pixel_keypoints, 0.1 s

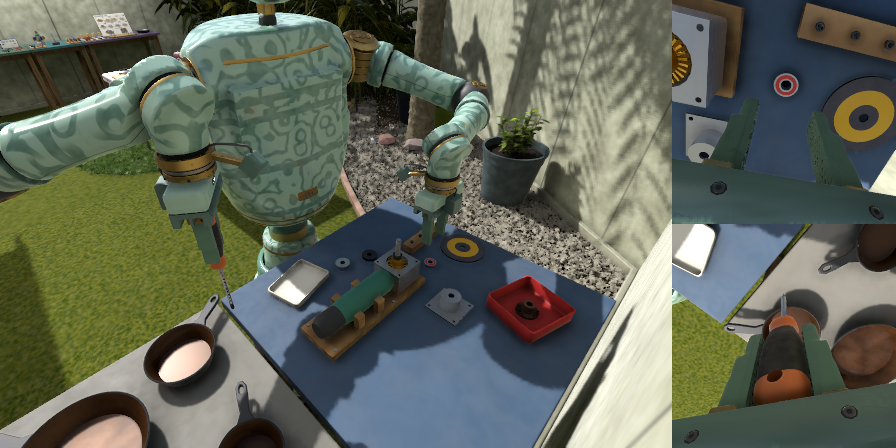R -179 33 508, 3 82 58, 14 57 -81, 30. L 222 22 788, 5 81 58, 74 -42 53, 42. Base. Camera 585, -5 -81 -58

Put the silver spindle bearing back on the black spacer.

R356422500379526477377539525 L602463527603521524587538525 B500500500
